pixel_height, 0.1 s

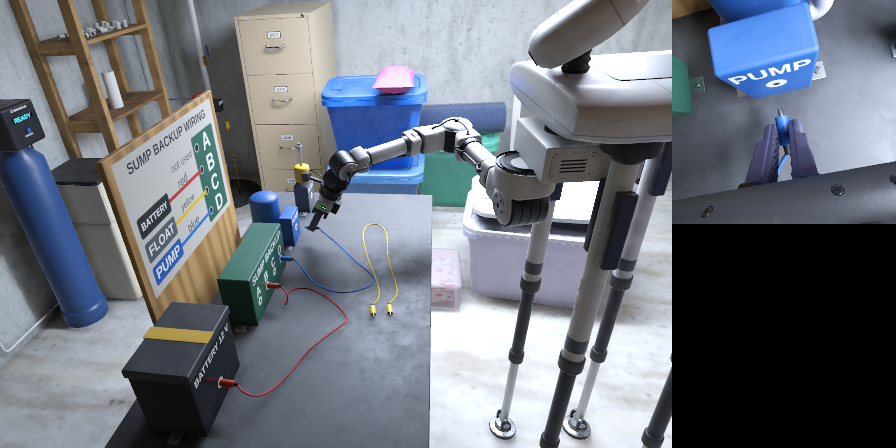R -118 718 1215, -46 88 8, 18 0 98, 12. Base. Camera 776, -3 51 86, 100 7 0

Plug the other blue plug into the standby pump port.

R312224058500500500488 B500500500
